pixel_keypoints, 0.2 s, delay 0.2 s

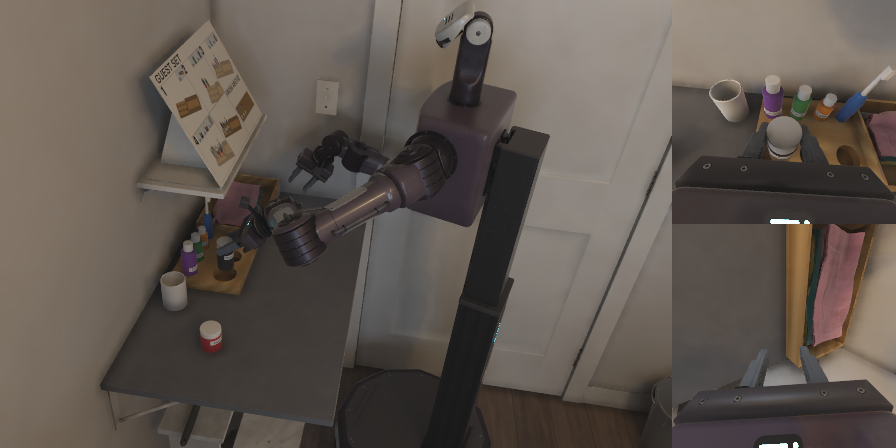R -120 -132 1995, -57 53 63, -81 -50 -31, 45. L -305 58 1692, -83 39 41, 13 -56 81, 44. Base. Camera 1160, 7 -82 -57

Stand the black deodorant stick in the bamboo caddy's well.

R483404500470445500454430500 L428484537397503530393520535 B500500500
